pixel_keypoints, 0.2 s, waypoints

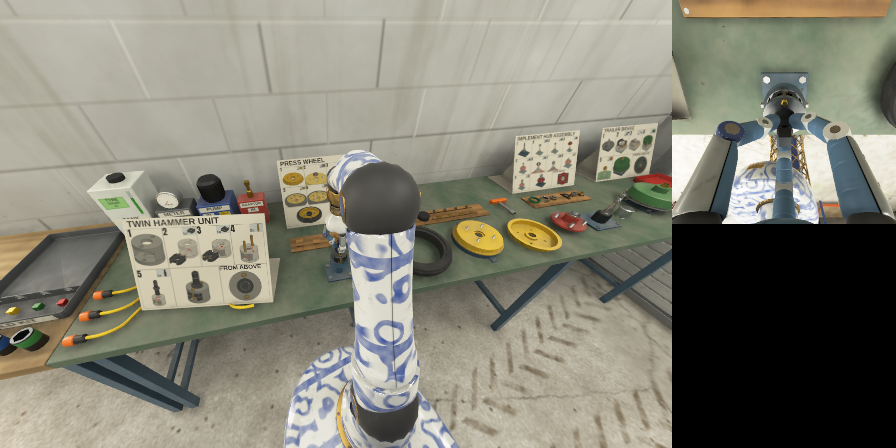R 11 72 750, 0 75 66, 95 21 -23, 12, tips 0 -14 146, 13 8 146, -12 7 146. Base. Camera 1557, 0 -75 -66

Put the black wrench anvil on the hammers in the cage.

R503489500500530498505532502t500506497i492494495m508496495 B500500500
